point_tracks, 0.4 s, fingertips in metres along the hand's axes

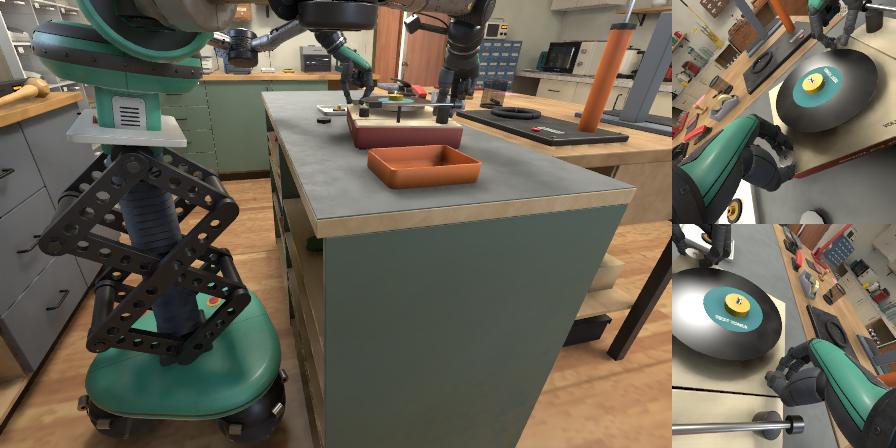R 252 -257 769, -2 89 46, 32 -43 85, 5, tips 37 44 119, 24 64 124, 3 63 125, -10 43 57, -21 41 52. L 57 -348 932, -2 88 47, -99 6 -16, 17, tips 12 -28 124, 24 -60 125, 6 -60 124, -9 -41 58, -21 -41 53. Base. Camera 1057, 1 -88 -47
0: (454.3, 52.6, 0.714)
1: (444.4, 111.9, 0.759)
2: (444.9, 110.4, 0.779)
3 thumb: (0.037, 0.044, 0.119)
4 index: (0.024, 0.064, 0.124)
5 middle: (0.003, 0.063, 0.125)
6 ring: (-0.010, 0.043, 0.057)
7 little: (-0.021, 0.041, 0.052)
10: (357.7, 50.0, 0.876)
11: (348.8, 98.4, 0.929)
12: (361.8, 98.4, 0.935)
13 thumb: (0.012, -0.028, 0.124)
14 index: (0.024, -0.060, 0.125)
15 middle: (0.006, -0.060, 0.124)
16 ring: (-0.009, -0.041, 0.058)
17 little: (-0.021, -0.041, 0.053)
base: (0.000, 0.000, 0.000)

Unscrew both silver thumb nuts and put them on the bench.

0: (454.1, 52.2, 0.714)
1: (447.3, 111.4, 0.761)
2: (441.5, 110.0, 0.778)
3 thumb: (0.020, 0.058, 0.114)
4 index: (0.022, 0.050, 0.120)
5 middle: (0.006, 0.052, 0.120)
6 ring: (-0.010, 0.043, 0.056)
7 little: (-0.021, 0.042, 0.052)
10: (358.1, 50.5, 0.875)
11: (353.3, 99.3, 0.924)
12: (358.0, 98.6, 0.939)
13 thumb: (0.020, -0.056, 0.113)
14 index: (0.021, -0.047, 0.120)
15 middle: (0.006, -0.049, 0.119)
16 ring: (-0.010, -0.042, 0.057)
17 little: (-0.021, -0.042, 0.052)
